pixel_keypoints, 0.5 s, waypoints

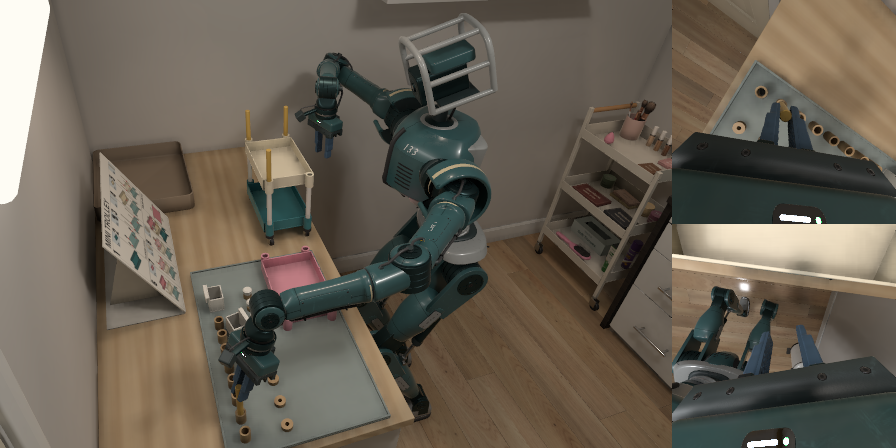R -40 -227 1635, -8 79 61, -65 -50 57, 34. L -196 342 1073, -31 86 39, -66 -50 56, 13. Base. Camera 1049, 7 -79 -61

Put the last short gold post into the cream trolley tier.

R489337500 L420641469402707468408717474 B500500500
